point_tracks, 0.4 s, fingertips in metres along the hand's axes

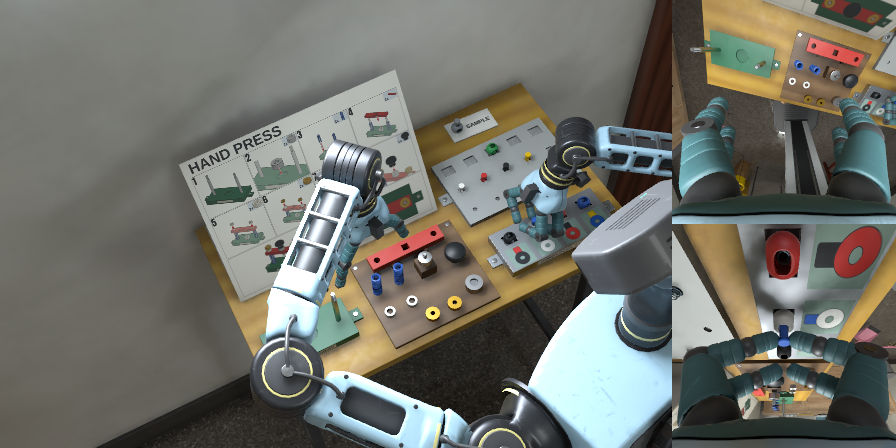R 351 6 1653, -24 64 73, 43 74 -52, 7, tips 19 -12 108, 19 12 109, -19 10 108, -19 -9 108. L 45 39 1411, 11 53 84, 76 -58 27, 112, tips 19 66 131, 19 -66 131, -19 -66 131, -19 66 131. Base. Camera 1458, -11 -53 -84
0: (549.9, 182.7, 1.565)
1: (519.3, 220.9, 1.660)
2: (527.2, 231.8, 1.645)
3 thumb: (0.019, -0.012, 0.108)
4 index: (0.019, 0.012, 0.109)
5 middle: (-0.019, 0.010, 0.108)
6 ring: (-0.019, -0.009, 0.108)
10: (357.1, 206.3, 1.310)
11: (394.4, 223.3, 1.429)
12: (331.9, 272.3, 1.393)
13 thumb: (0.019, 0.066, 0.131)
14 index: (0.019, -0.066, 0.131)
15 middle: (-0.019, -0.066, 0.131)
16 ring: (-0.019, 0.066, 0.131)
base: (0.000, 0.000, 0.000)

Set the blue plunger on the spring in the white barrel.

0: (550.0, 182.8, 1.566)
1: (519.1, 220.6, 1.661)
2: (527.7, 232.4, 1.645)
3 thumb: (0.019, -0.014, 0.108)
4 index: (0.019, 0.014, 0.109)
5 middle: (-0.019, 0.013, 0.108)
6 ring: (-0.019, -0.012, 0.108)
10: (357.2, 206.4, 1.310)
11: (394.5, 223.3, 1.429)
12: (331.9, 272.4, 1.393)
